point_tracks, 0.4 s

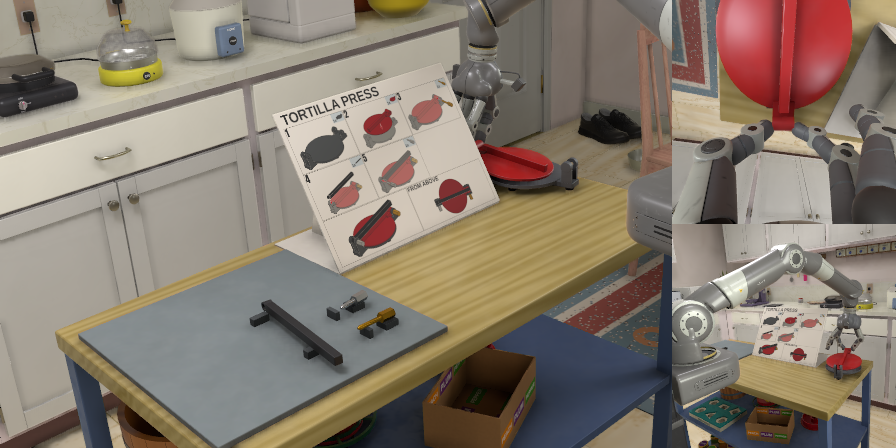R 299 -185 2011, -3 91 41, -63 30 -71, 23, tips 0 -26 175, 30 94 176, 0 21 177, -30 94 176. Camera 734, -8 -91 -40
0: (478.2, 83.5, 1.962)
1: (478.4, 135.1, 2.027)
2: (467.9, 139.8, 1.996)
3: (0.000, -0.026, 0.175)
4: (0.030, 0.094, 0.176)
5: (0.000, 0.021, 0.177)
6: (-0.030, 0.094, 0.176)

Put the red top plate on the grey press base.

0: (478.3, 83.7, 1.961)
1: (478.6, 135.2, 2.027)
2: (467.6, 140.1, 1.994)
3: (0.000, -0.028, 0.175)
5: (0.000, 0.022, 0.178)
